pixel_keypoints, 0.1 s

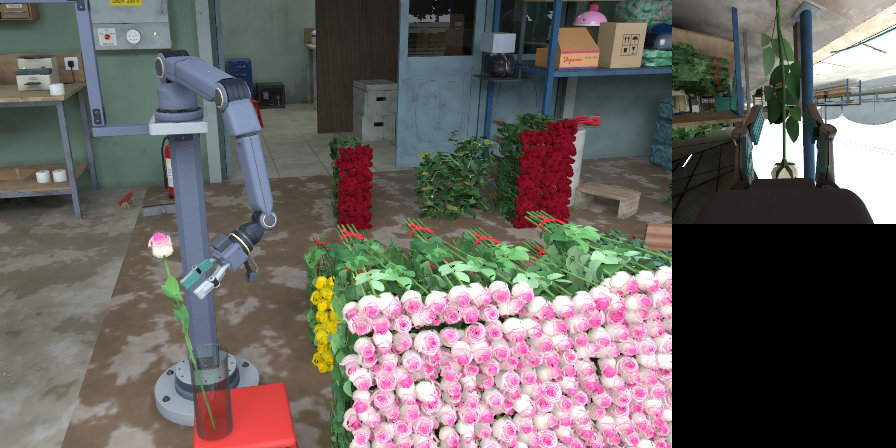R -318 142 1338, -66 67 -35, 65 26 -72, 53. Camera 1288, -1 -94 -35

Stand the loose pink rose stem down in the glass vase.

R397537501349579509371603492
